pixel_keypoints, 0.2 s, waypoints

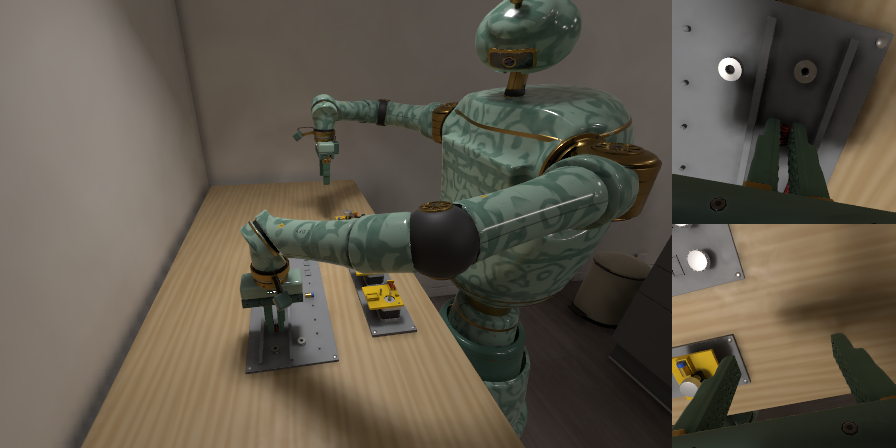R -38 -160 1049, -1 88 47, -17 -46 87, 78. L -122 205 637, -2 88 47, -98 7 -17, 9. Base. Camera 495, 1 -88 -47

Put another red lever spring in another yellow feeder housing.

R487374500 L434565485434639488444638485 B500500500
